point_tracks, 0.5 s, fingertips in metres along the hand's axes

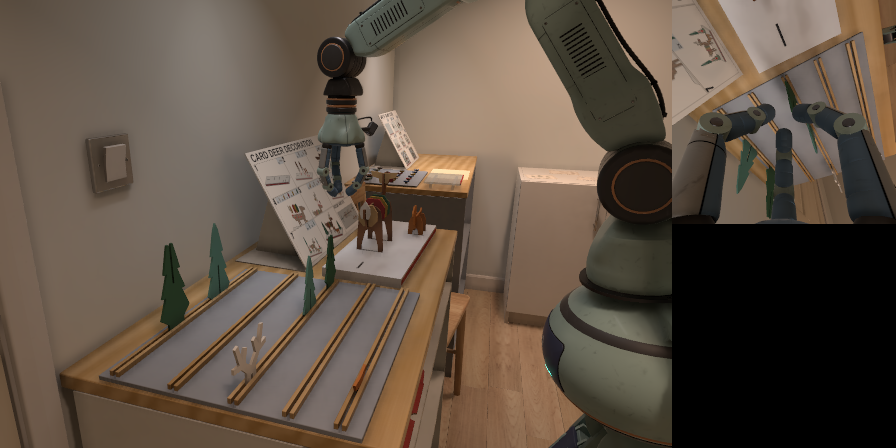R 9 -73 978, -1 96 28, 24 27 -93, 21, tips 0 -19 147, 16 9 146, -16 9 147. Base. Camera 422, 0 -96 -29
0: (340.2, 127.5, 0.944)
1: (337.2, 185.2, 0.997)
2: (342.1, 189.3, 0.959)
3 thumb: (0.000, -0.019, 0.147)
4 index: (0.016, 0.009, 0.146)
5 middle: (-0.016, 0.009, 0.147)
base: (0.000, 0.000, 0.000)

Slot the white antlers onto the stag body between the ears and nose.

0: (316.5, 145.7, 0.833)
1: (311.1, 210.0, 0.883)
2: (322.8, 214.9, 0.850)
